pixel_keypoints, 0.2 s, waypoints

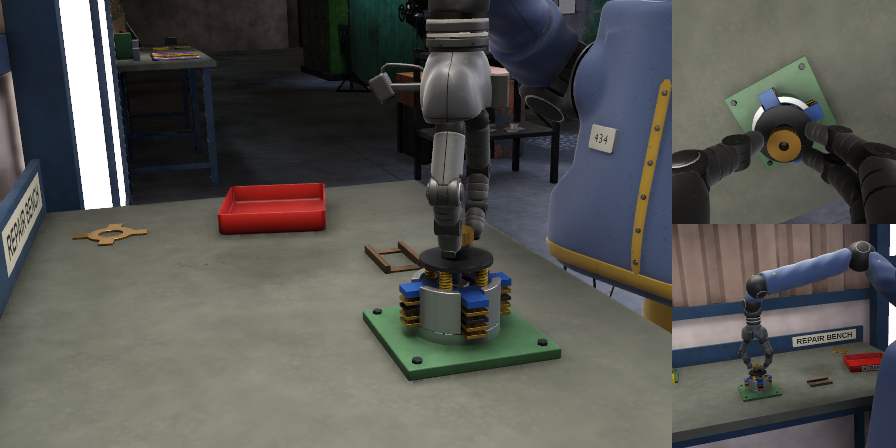R 122 2 807, 3 97 26, 30 -26 92, 41, tips 0 -33 176, 15 31 178, -15 31 178. Base. Camera 347, -4 -96 -27

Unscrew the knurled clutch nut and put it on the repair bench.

R620328499601512511634495490t500501499i500500500m500499500 B500500500
